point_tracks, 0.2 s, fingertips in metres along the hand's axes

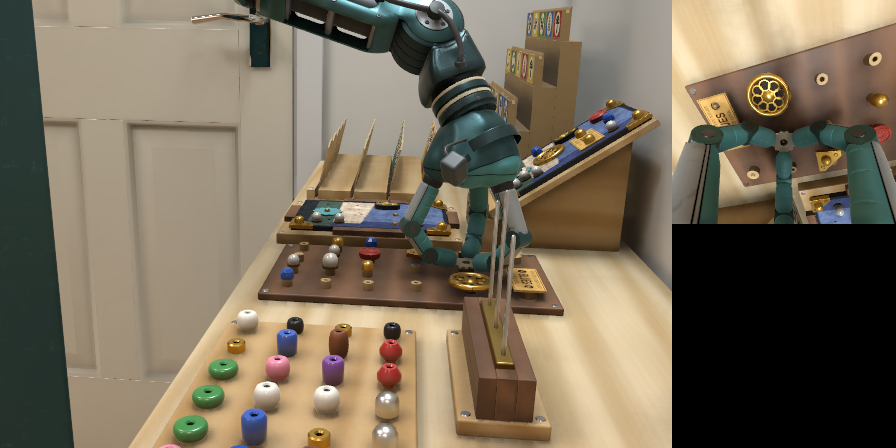R 134 45 741, -1 96 27, -63 -21 75, 21, tips 0 -19 136, 16 9 135, -16 9 135. Base. Camera 248, 2 -96 -27
0: (472.1, 151.2, 0.709)
1: (480.4, 271.4, 0.725)
2: (450.0, 261.1, 0.756)
3 thumb: (0.000, -0.019, 0.136)
4 index: (0.016, 0.009, 0.135)
5 middle: (-0.016, 0.009, 0.135)
base: (0.000, 0.000, 0.000)

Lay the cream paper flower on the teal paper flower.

0: (471.8, 141.9, 0.708)
1: (474.3, 260.5, 0.731)
2: (455.0, 254.2, 0.750)
3 thumb: (0.000, -0.017, 0.135)
4 index: (0.013, 0.007, 0.133)
5 middle: (-0.013, 0.007, 0.133)
